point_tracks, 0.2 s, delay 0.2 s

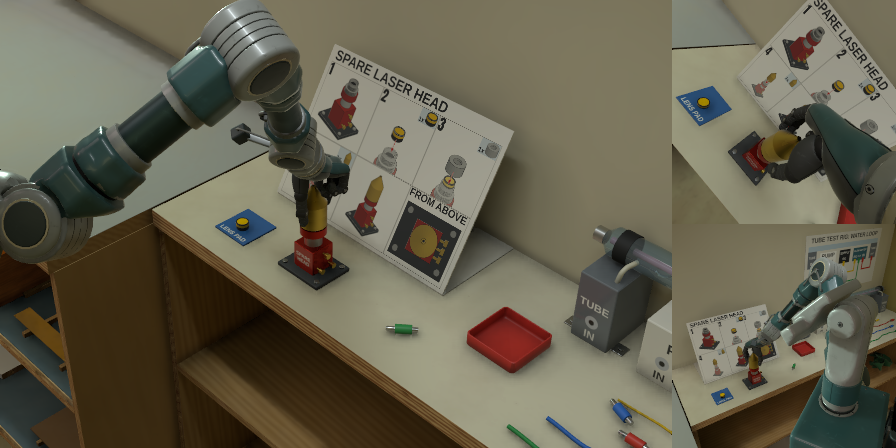R -38 -28 1878, -2 80 60, 42 -54 73, 56, tips 15 11 124, 24 82 126, 6 82 125, -10 40 66, -22 40 58. Base. Camera 1222, 1 -80 -59
0: (312.9, 145.8, 1.806)
1: (302.3, 218.0, 1.850)
2: (321.9, 194.4, 1.906)
3: (0.015, 0.011, 0.124)
4: (0.024, 0.082, 0.126)
5: (0.006, 0.082, 0.125)
6: (-0.010, 0.040, 0.066)
7: (-0.022, 0.040, 0.058)
base: (0.000, 0.000, 0.000)

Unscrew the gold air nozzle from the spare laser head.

0: (312.9, 146.6, 1.805)
1: (290.5, 209.2, 1.871)
2: (334.8, 204.1, 1.884)
4: (0.024, 0.082, 0.125)
5: (0.006, 0.081, 0.125)
7: (-0.021, 0.039, 0.060)
